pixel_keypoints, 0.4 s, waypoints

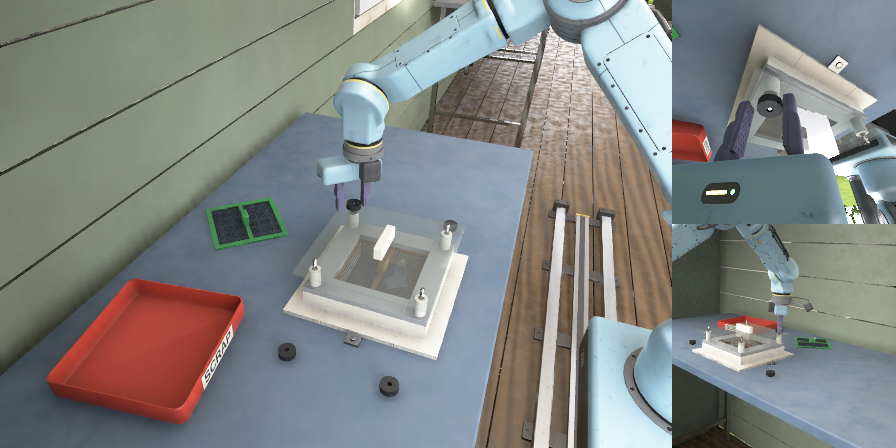R 46 -44 899, 0 82 58, 94 -19 27, 36. Base. Camera 585, 0 -81 -58

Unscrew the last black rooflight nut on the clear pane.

R528374490511463506541470475 B500500500
